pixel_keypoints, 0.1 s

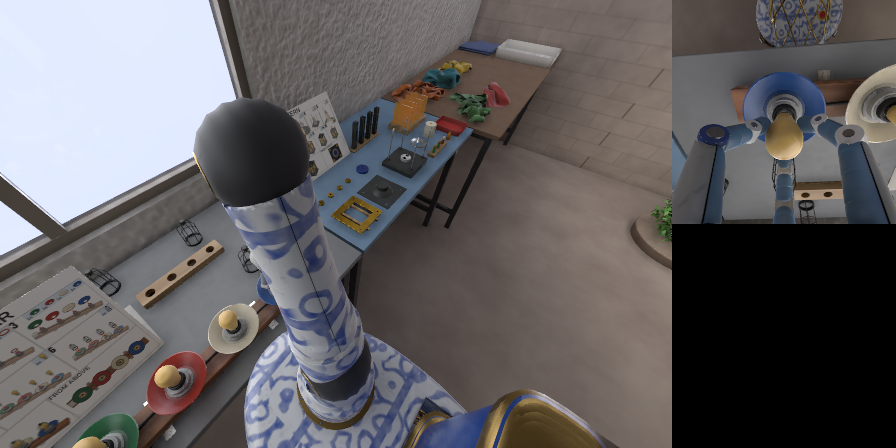R -166 140 741, 0 64 77, -96 22 -19, 36, tips 0 -26 146, 23 12 146, -22 13 146. Base. Camera 1602, 0 -65 -76

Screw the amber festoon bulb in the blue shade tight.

R431536500446575490432571511t500509496i487494495m511492495 B500500500
